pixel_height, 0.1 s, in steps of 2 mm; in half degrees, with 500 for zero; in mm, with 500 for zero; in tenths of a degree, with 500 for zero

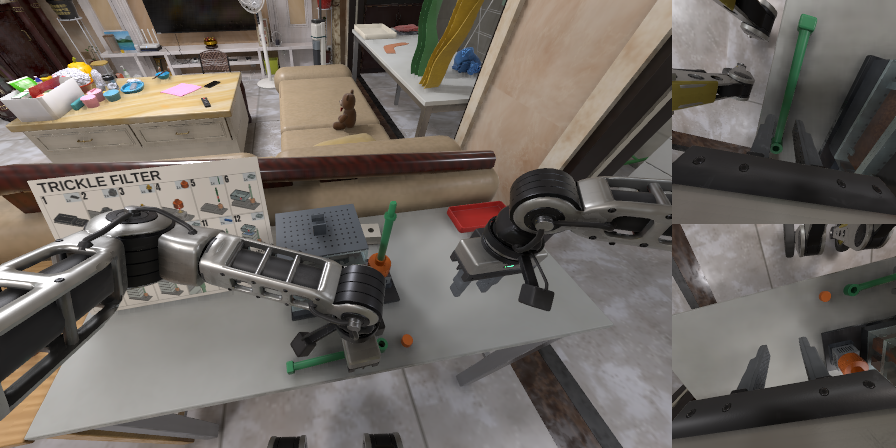R 241 406 219, 0 100 1, -99 0 -16, 42. L 29 500 146, 0 100 0, -21 0 98, 26. Base. Camera 1314, 0 74 68, 100 0 0

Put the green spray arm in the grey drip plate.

R470293442499500500500 L351345407 B500500500
